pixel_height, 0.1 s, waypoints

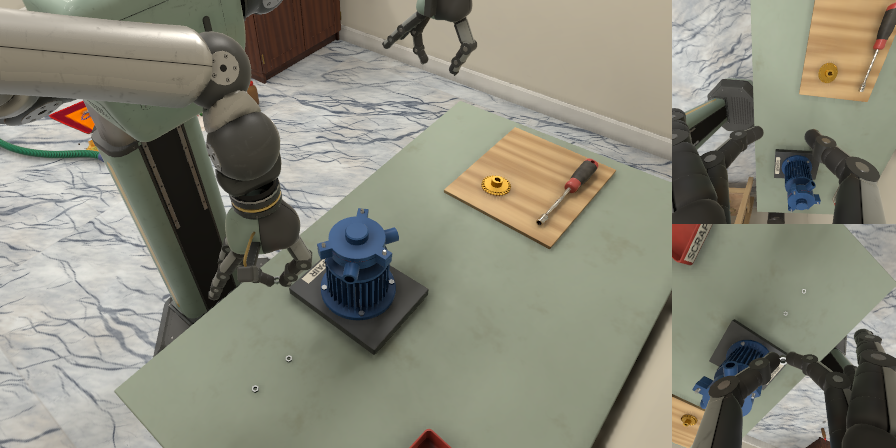R -112 556 423, 1 100 -1, -100 1 1, 5, tips 0 -13 144, 23 84 143, 0 10 145, -23 79 145. L 167 470 846, 0 100 -1, 75 0 -66, 47, tips 0 33 145, 23 -103 129, 0 -32 146, -23 -103 129. Base. Camera 761, -4 73 68, 100 5 0

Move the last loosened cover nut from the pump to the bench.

R254313175500496500495t500506498i500500500m500489495r500500500 L438059291500500500501t500500500i500500500m500500500r500500501 B501500500
